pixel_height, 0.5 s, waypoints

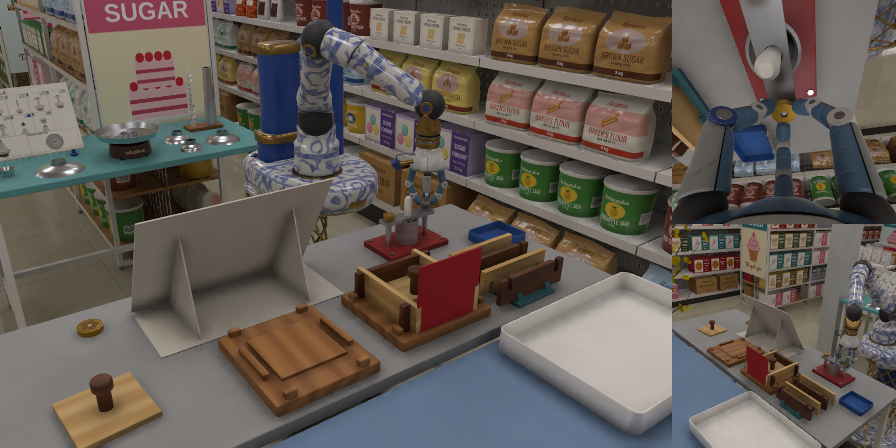R 228 588 1464, 1 100 1, 12 -1 99, 23, tips 0 -20 146, 17 10 147, -17 9 146. Base. Camera 700, 0 41 91, 100 1 0

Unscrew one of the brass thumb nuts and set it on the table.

R425197119500514500504t500498500i501501500m498501500 B500500500
